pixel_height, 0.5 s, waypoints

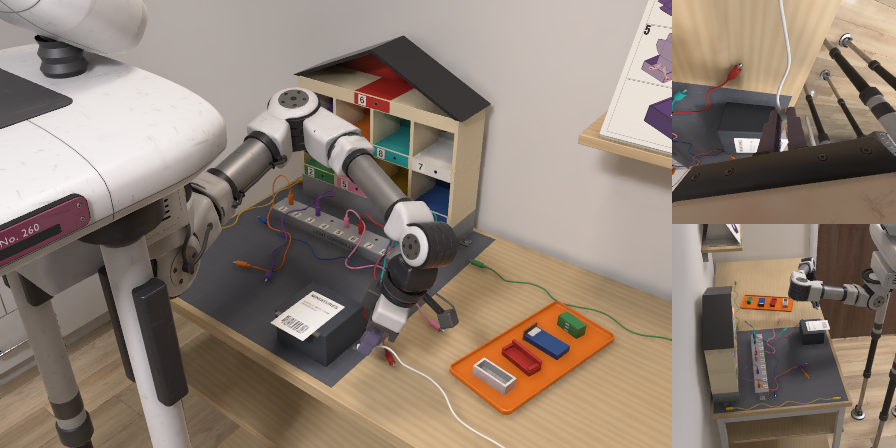R 38 765 849, -39 92 9, -23 0 -97, 10. Base. Camera 865, -1 53 85, 100 2 0

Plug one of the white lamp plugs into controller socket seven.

R355288134494477460490 B500500500
